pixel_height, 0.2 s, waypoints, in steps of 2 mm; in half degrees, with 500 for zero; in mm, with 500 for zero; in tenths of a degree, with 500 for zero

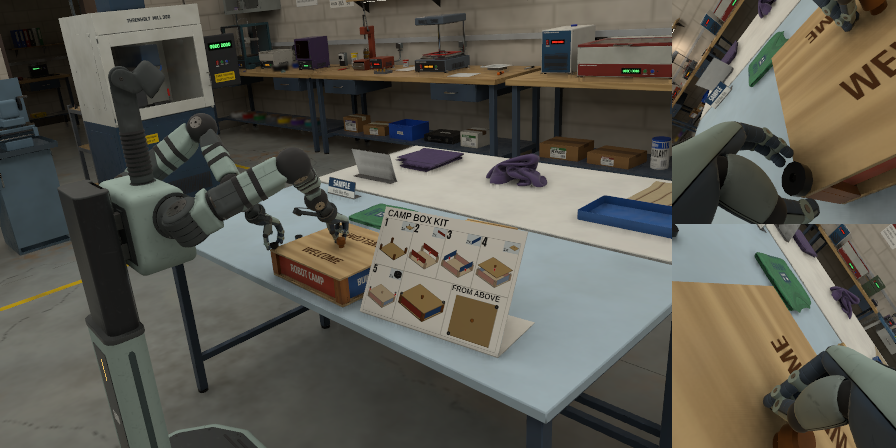R -66 709 1794, 0 100 3, 59 -3 80, 0, tips 10 40 102, 17 37 103, 2 40 103, -9 36 47. L -271 701 1800, -1 100 0, -52 -1 -85, 45, tips 13 -11 104, 20 -68 105, 6 -68 105, -8 -34 55. Base. Camera 1613, -3 34 94, 99 10 0

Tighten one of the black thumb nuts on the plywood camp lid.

R337240451500500500501t506517491i499493496m502493495r500500500 L273243455500500500499t500500500i500500500m499500500r500500500 B500500500
